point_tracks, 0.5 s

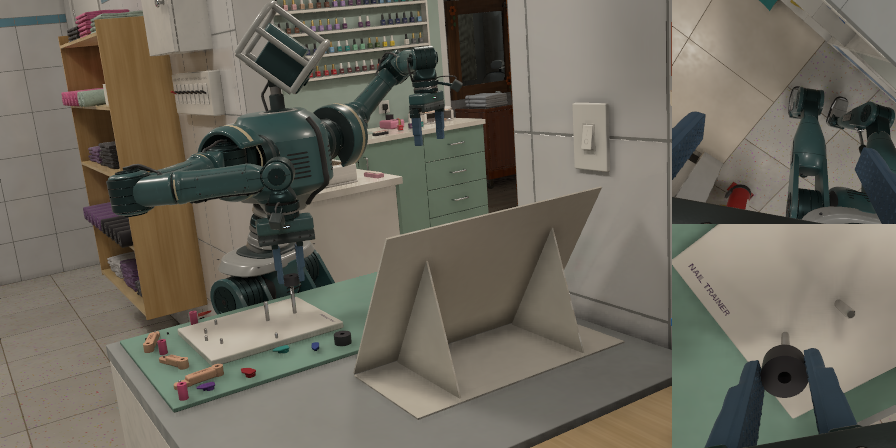R -91 104 1497, 10 97 22, -98 13 -13, 30. L 251 -231 1995, 11 97 22, -58 24 -78, 110. Base. Camera 529, -11 -97 -22
0: (282.8, 216.9, 1.471)
1: (302.2, 273.1, 1.500)
2: (277.5, 276.7, 1.494)
10: (425.2, 91.7, 1.969)
11: (416.7, 140.6, 1.945)
12: (440.1, 133.2, 2.046)
base: (0.000, 0.000, 0.000)

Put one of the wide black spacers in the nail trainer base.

0: (283.0, 220.2, 1.472)
1: (295.0, 277.3, 1.500)
2: (285.2, 278.8, 1.497)
10: (425.1, 91.7, 1.969)
11: (416.6, 140.7, 1.945)
12: (440.1, 133.2, 2.046)
